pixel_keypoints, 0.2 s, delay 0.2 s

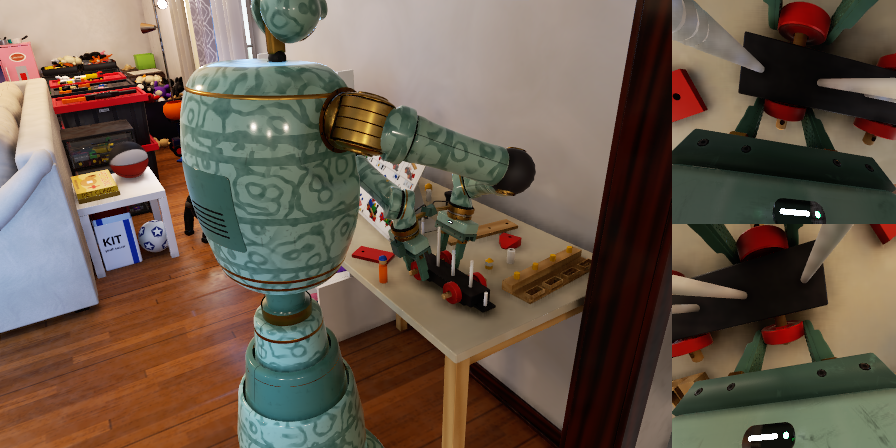R 299 95 1361, -17 94 30, -47 -35 81, 51. L 211 120 1320, 29 80 52, 47 35 -81, 51. Base. Camera 711, -6 -90 -43

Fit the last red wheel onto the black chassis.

R618490497618562493597544500 L569513501589578498571558505 B500500500
